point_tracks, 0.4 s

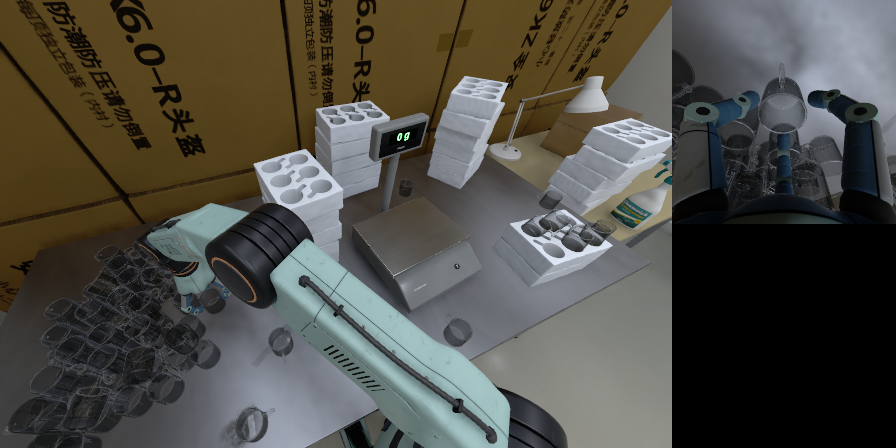R -362 207 714, 1 68 73, 59 58 -55, 62, tips 0 -39 146, 34 19 147, -34 19 146. Base. Head -22 47. Camera 1505, 0 -68 -73
0: (190.8, 272.8, 0.627)
1: (204.5, 284.9, 0.737)
2: (213.5, 306.3, 0.692)
3: (0.000, -0.039, 0.146)
4: (0.034, 0.019, 0.147)
5: (-0.034, 0.019, 0.146)
base: (0.000, 0.000, 0.000)
head: (-0.387, 0.820)

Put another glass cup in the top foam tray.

0: (190.7, 272.7, 0.626)
1: (204.8, 285.9, 0.734)
2: (212.9, 305.1, 0.694)
3: (0.000, -0.035, 0.146)
4: (0.030, 0.017, 0.147)
5: (-0.030, 0.017, 0.146)
